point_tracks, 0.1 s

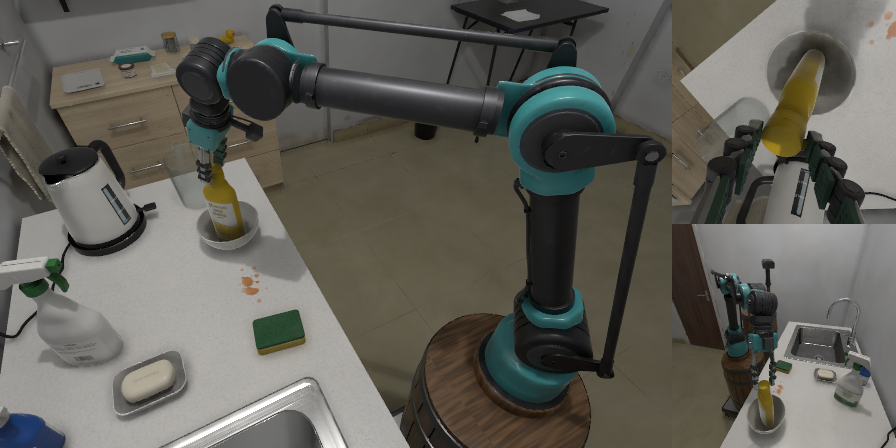R -259 -119 799, -25 45 86, -31 80 -51, 43. Camera 697, -1 -72 -70
0: (210.2, 128.7, 0.697)
1: (218.8, 155.9, 0.816)
2: (204.5, 177.7, 0.783)

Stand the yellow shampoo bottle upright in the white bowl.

0: (210.7, 131.4, 0.701)
1: (217.9, 160.1, 0.817)
2: (206.5, 177.6, 0.791)
